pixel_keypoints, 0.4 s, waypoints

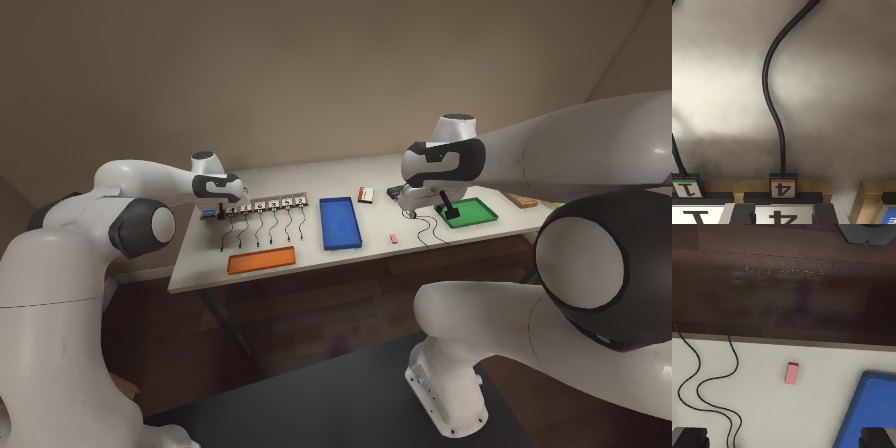R 278 -39 747, 0 73 68, -96 19 -20, 80. L -461 -56 1045, -3 64 77, -98 14 -16, 30. Camera 720, 0 -73 -68

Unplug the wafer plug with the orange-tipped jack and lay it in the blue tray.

R600430500 L386456524388486522400484522
